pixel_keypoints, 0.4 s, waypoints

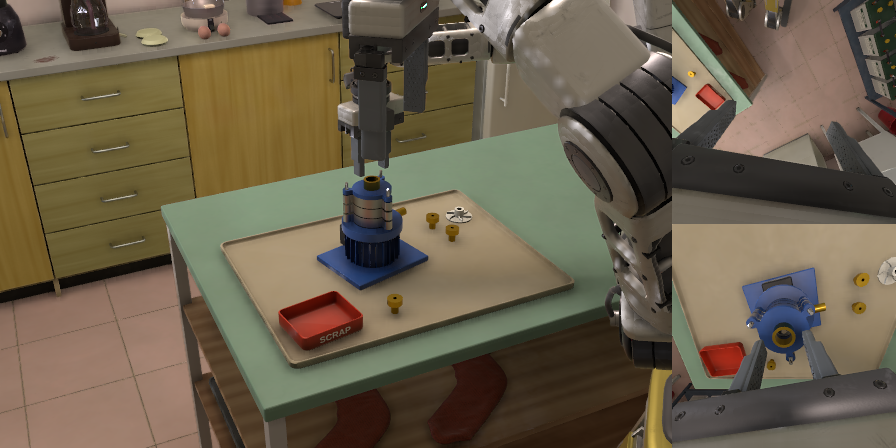R 63 -106 1416, 3 87 48, 81 -31 51, 44. L 55 -95 732, 3 87 49, -37 46 -81, 110. Base. Camera 804, -3 -87 -49

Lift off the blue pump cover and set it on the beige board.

R535339510521440509548425509 L559150500 B500500500
